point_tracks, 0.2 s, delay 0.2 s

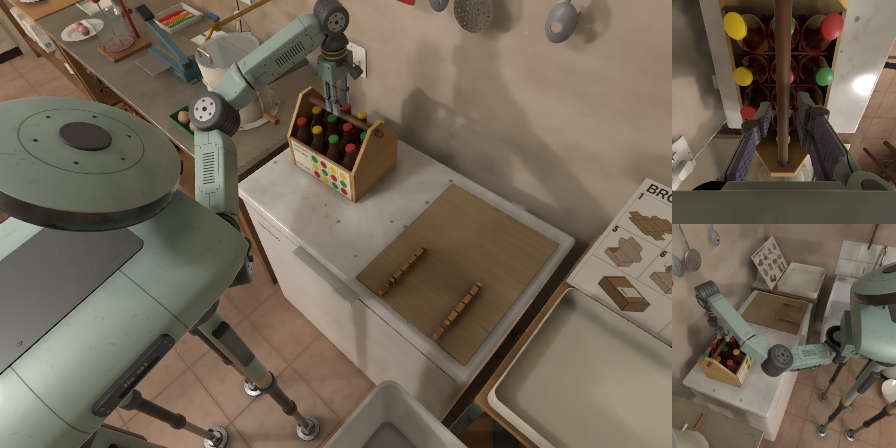R 8 -340 1111, 8 58 81, -67 63 -39, 32. Base. Camera 945, -8 -59 -81
0: (334.4, 63.8, 1.014)
1: (343.9, 97.7, 1.121)
2: (331.4, 107.2, 1.101)
base: (0.000, 0.000, 0.000)

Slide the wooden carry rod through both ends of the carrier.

0: (324.0, 56.8, 0.972)
1: (334.9, 92.7, 1.079)
2: (321.9, 102.5, 1.059)
